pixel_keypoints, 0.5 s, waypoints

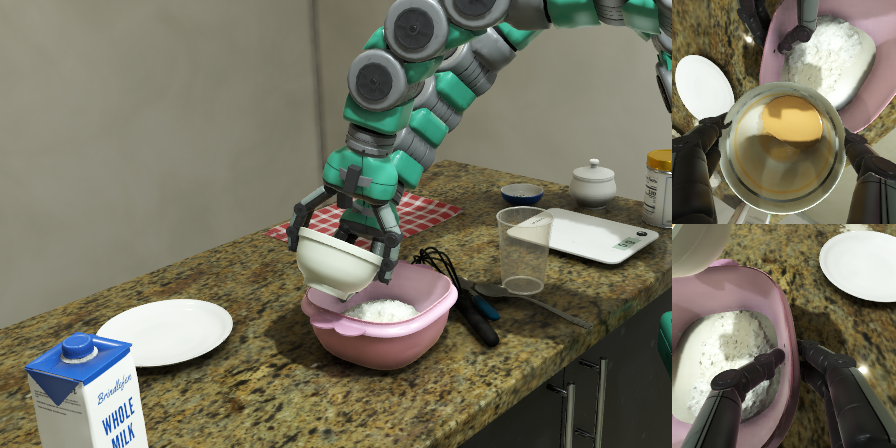R 7 96 1196, -39 90 -18, -75 -20 63, 0, tips 0 -7 145, 12 9 147, -12 8 146. L 6 40 1059, -23 89 39, 90 34 -25, 107, tips 0 64 146, 12 -59 147, -12 -60 146. Camera 582, -5 -93 -36

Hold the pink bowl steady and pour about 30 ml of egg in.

R535487500510599499498593501t500511495i500491496m500493497 L525417500543567502465522498t500488502i500510501m500509502
